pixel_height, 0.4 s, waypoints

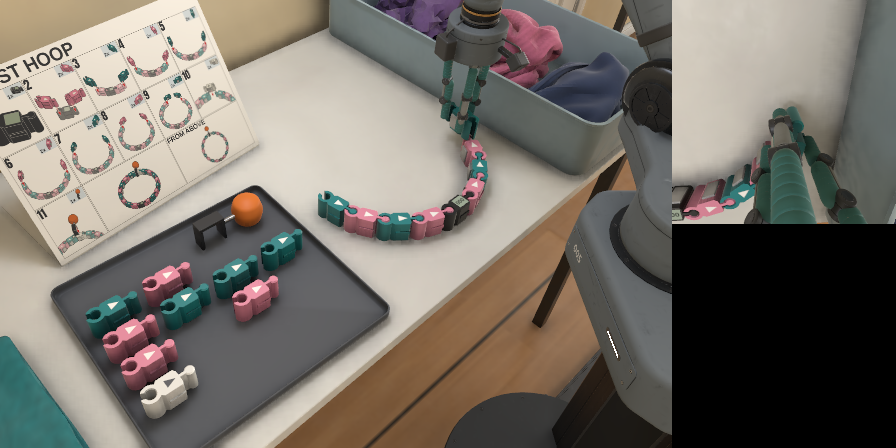R 253 701 943, 0 100 0, 4 0 100, 37. Base. Camera 766, 2 73 68, 100 -3 0

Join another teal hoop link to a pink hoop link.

R455126040500500500488 B500500500
